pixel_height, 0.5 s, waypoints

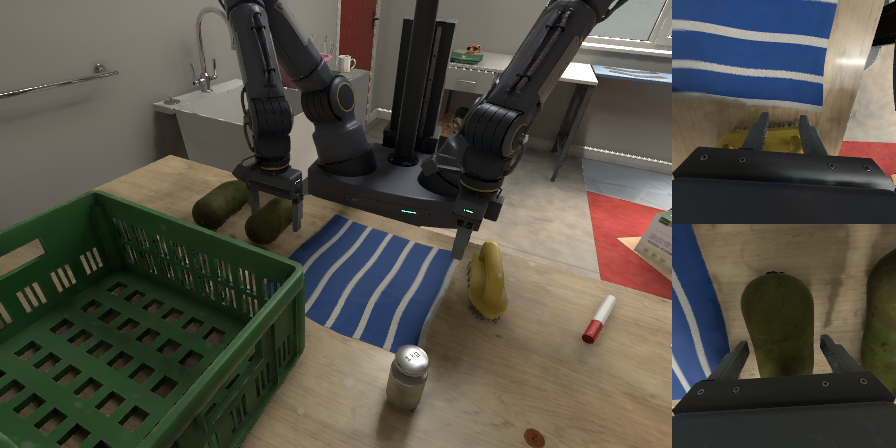R -112 452 681, 0 100 0, -90 0 44, 96. L 252 413 553, 0 100 0, 48 0 88, 40. Base. Camera 480, 2 56 83, 100 -4 0

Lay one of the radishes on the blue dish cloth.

R275217027500500500439 B500500500
